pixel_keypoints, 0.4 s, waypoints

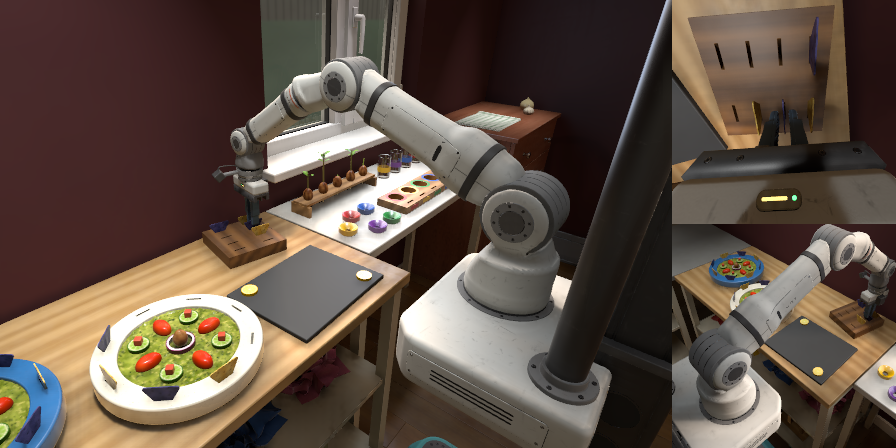R -234 -15 1203, -3 89 45, -64 -36 68, 14. Base. Camera 1406, 3 -89 -45

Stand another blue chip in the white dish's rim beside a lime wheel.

R414436504 B500500500
